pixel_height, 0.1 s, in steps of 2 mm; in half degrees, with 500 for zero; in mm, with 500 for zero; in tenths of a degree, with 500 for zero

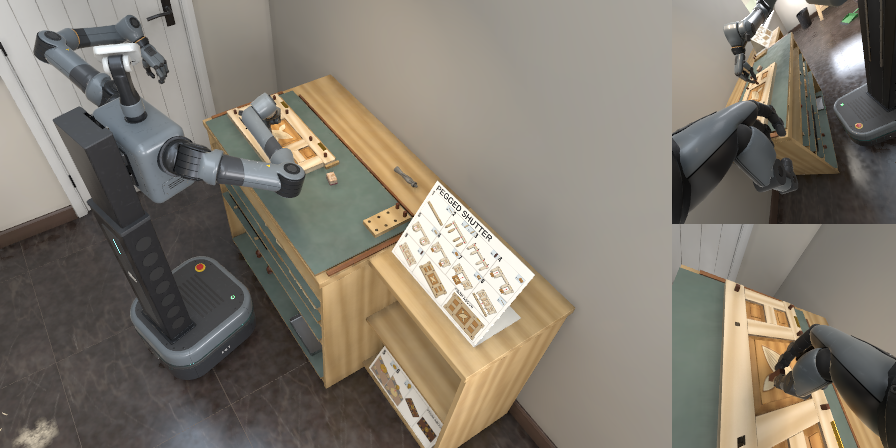R -257 1362 1642, 0 100 0, 9 0 100, 0, tips 16 37 123, 24 56 125, 6 45 63, -14 43 56. L -724 1290 1865, 0 100 0, -83 0 55, 20, tips 17 -21 107, 26 -72 109, 6 -44 75, -13 -40 67. Base. Camera 2294, 0 76 65, 100 0 0

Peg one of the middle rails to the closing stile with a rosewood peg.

R259123466500487500500t504513496i499487494m500500500r500500500 L157079502500500500499t500500500i500501500m500501500r500500500 B500500500
